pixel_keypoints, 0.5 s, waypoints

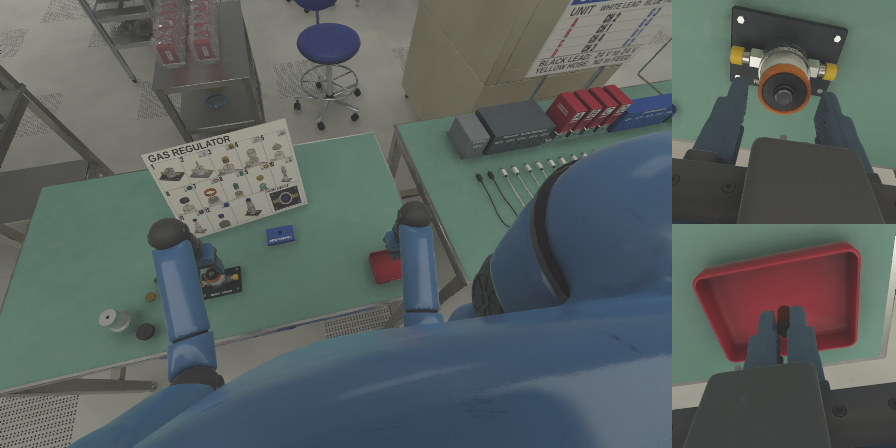R 183 92 878, 0 49 87, 98 -19 11, 11. L -356 133 814, 0 49 87, 98 -19 11, 55. Base. Camera 882, 0 -49 -87

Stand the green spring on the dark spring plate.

R568517500556544501562543499 L324543494357565494335572496 B500500500
